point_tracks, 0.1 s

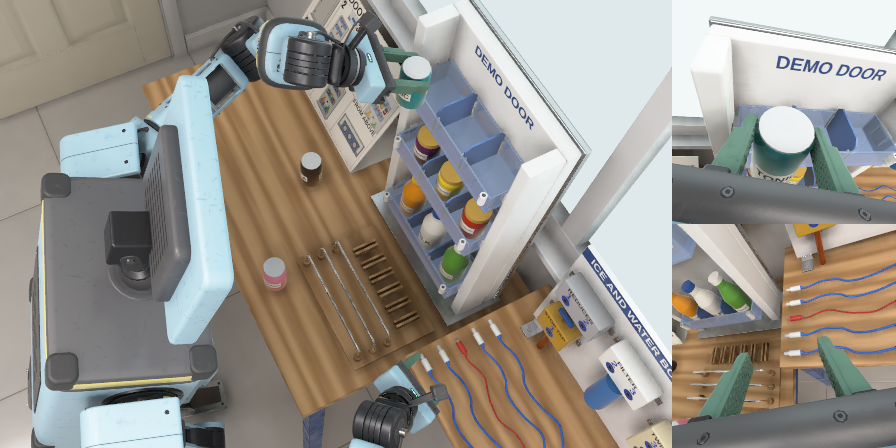R 167 279 1432, 46 -22 86, 61 79 -13, 65. L 134 -256 1314, 86 -2 52, 27 87 -41, 51. Base. Camera 1712, 4 -43 -90
0: (400.2, 401.8, 1.329)
1: (411.5, 355.9, 1.437)
2: (440.1, 393.4, 1.427)
10: (354.5, 65.7, 1.252)
11: (421.1, 88.4, 1.299)
12: (407.9, 54.7, 1.328)
base: (0.000, 0.000, 0.000)

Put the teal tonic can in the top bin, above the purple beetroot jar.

0: (400.3, 401.6, 1.329)
1: (411.6, 355.8, 1.438)
2: (440.2, 393.3, 1.427)
10: (369.3, 59.4, 1.258)
11: (434.1, 80.0, 1.308)
12: (422.6, 51.2, 1.333)
